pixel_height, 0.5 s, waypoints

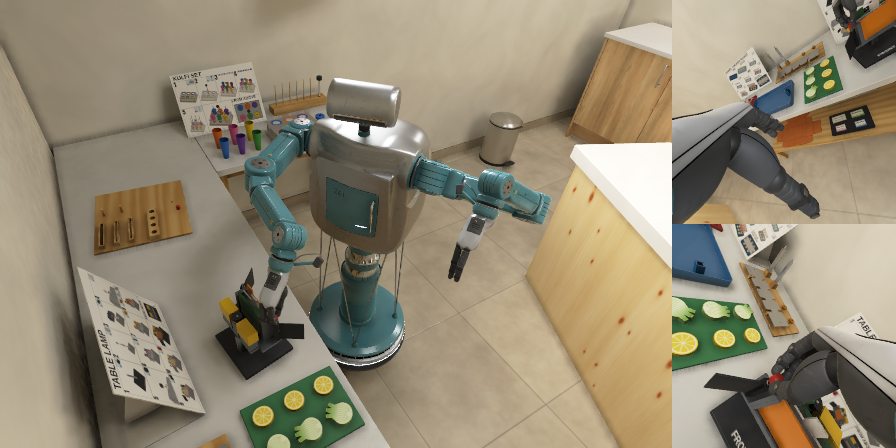R -134 940 707, -1 100 2, -47 1 -88, 6, tips 15 37 124, 24 59 125, 6 57 125. L 353 827 807, 0 100 0, 50 0 86, 96, tips 15 12 123, 21 -106 124, 4 -106 125. Base. Camera 1129, 2 66 75, 100 -3 0

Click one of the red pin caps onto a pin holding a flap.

R275316182500500500494t500512496i498492498m499495498 L459260302 B500500500
